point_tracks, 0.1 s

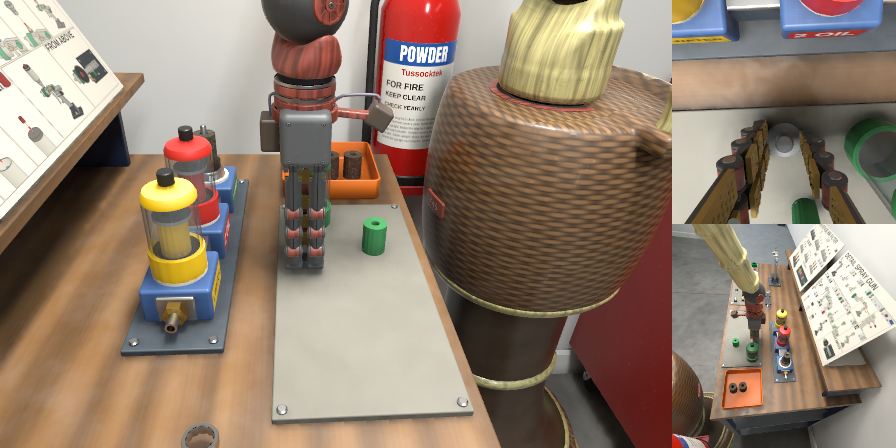R -39 24 619, -4 85 53, -8 -53 85, 32. Camera 1242, 3 -85 -53
0: (303.6, 152.0, 0.555)
1: (303.7, 254.6, 0.597)
2: (302.6, 230.8, 0.641)

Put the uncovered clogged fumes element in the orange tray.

0: (303.5, 139.8, 0.549)
1: (303.7, 247.0, 0.585)
2: (302.4, 218.8, 0.638)
